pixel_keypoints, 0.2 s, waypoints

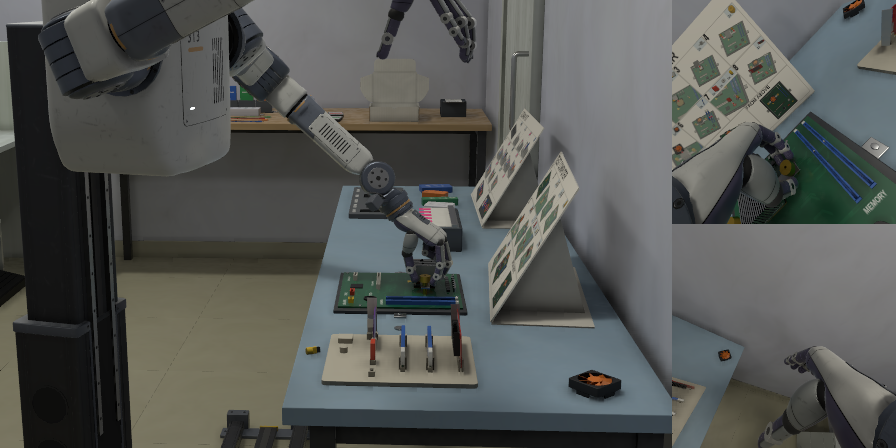R 122 -237 1437, 0 97 23, 96 6 -28, 96, tips 15 -12 123, 21 106 124, 4 106 125, -13 107 122, -28 104 102. L 181 107 2109, 1 97 24, -96 -5 26, 24, tips 15 -25 124, 25 -64 126, 6 -64 125, -10 -43 57, -22 -41 51. Base. Camera 1431, 0 -97 -23

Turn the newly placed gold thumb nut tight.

R588123500 L588492498576577499600580498t500498500i499498500m500497500r500501504l500501504 B500500500
